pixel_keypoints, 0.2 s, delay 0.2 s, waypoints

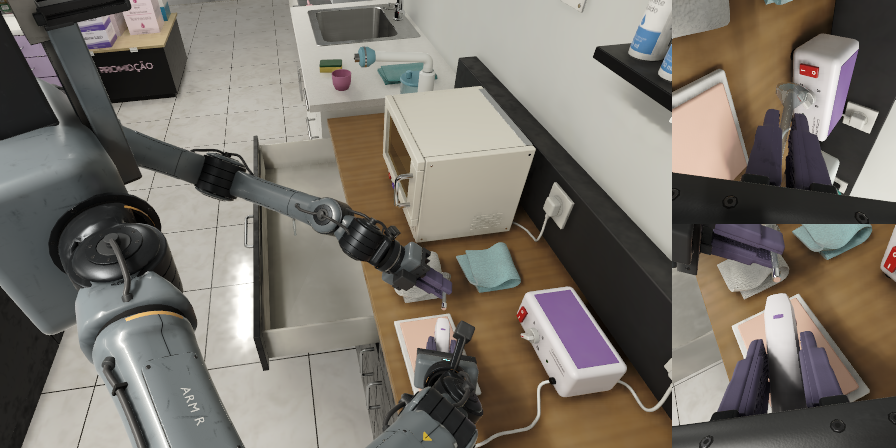R 195 227 801, 19 -13 97, 98 11 -17, 29. L 221 134 902, 83 50 25, 52 -53 -67, 11. Base. Camera 1700, -4 -73 -68

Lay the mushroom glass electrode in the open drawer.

R608730499599681496610685503 L554552503603590507597596498 B500500500
